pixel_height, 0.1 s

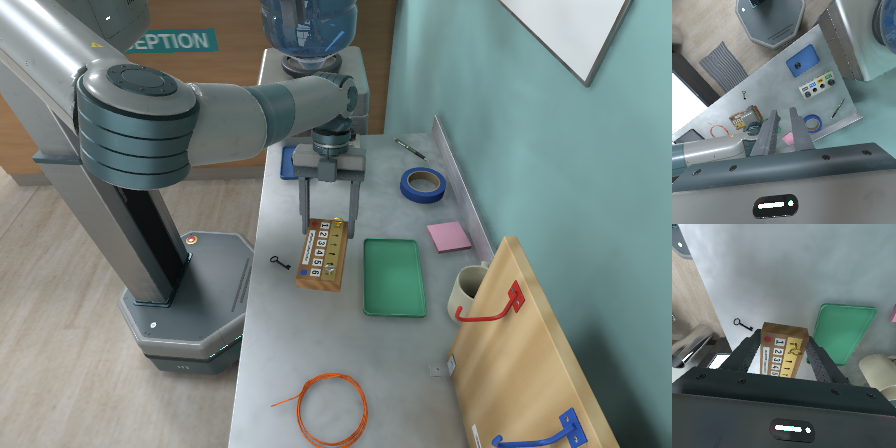R -18 563 514, -4 96 -29, 99 0 -13, 80. L -74 239 722, 5 100 -5, 38 3 92, 22. Camera 649, 0 73 68, 100 1 0

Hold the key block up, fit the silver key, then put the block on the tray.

R326207114499522500490 L285021408497521496500
